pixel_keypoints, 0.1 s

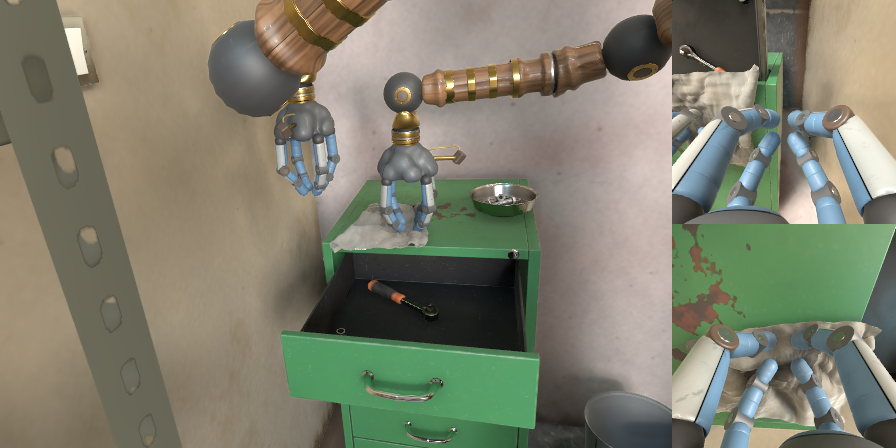R 165 -6 1111, 10 92 38, -83 29 -48, 32, tips 0 -26 179, 26 0 179, 0 26 179, -26 0 179. L -52 -83 1074, 10 92 37, -87 26 -42, 21, tips 0 20 179, 20 0 179, 0 -20 179, -20 0 179. Camera 1297, -10 -92 -38

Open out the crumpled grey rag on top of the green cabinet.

R571420499582490504564503495t500499501i501499501m501501501r500500500 L468359500468444501482439499t500501500i500500500m500500500r500500500
